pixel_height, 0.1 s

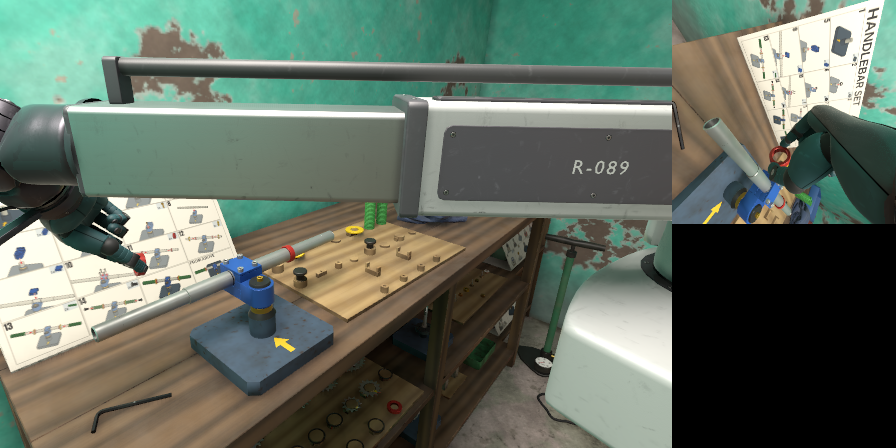R -278 251 492, 60 73 32, -68 26 68, 9, tips 17 27 122, 15 69 123, 7 33 71, -8 29 65, -17 31 57. Base. Camera 433, 1 36 93, 100 -2 0

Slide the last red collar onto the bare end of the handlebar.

R108273181518497505491t501509498i501491499m500499500r500500499l501500501 B500500500
